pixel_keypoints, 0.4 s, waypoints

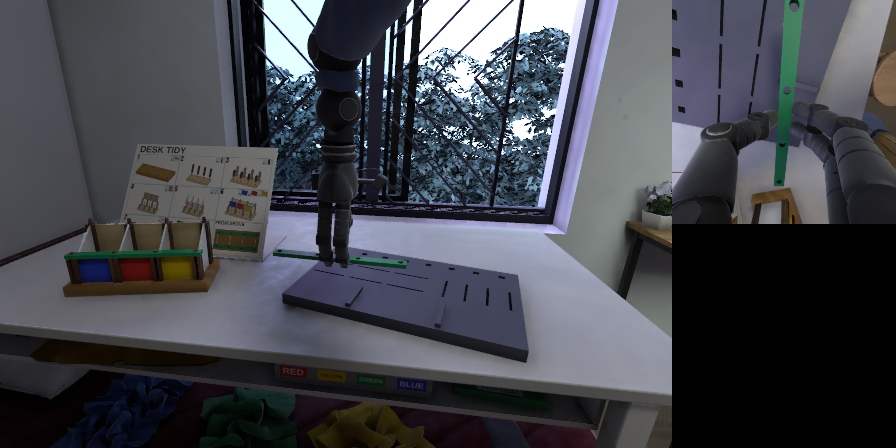R 5 55 681, 0 95 31, -22 31 -93, 14, tips 0 -18 177, 15 19 178, -15 18 179. Base. Camera 367, 1 -95 -31

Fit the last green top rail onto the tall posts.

R429415537433501527431506546t500506498i500495498m500494498 B500500500
